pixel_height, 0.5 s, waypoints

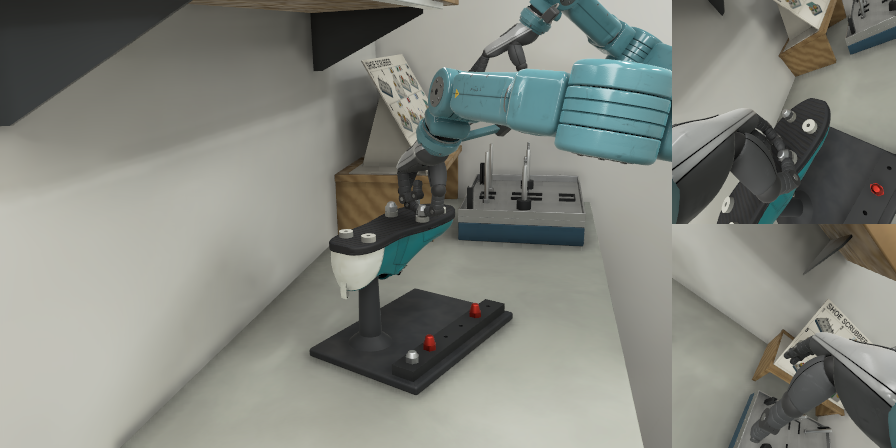R 335 117 1321, 0 100 0, -88 0 48, 96, tips 15 -12 123, 21 106 124, 4 106 125. L 122 274 960, 0 100 0, 53 -1 -85, 6, tips 18 -32 106, 18 -61 108, 7 -45 64. Base. Camera 470, -1 28 96, 100 5 0

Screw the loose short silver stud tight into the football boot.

R500091353 L420216196500550500503t500502500i500497500m500500501 B500500500
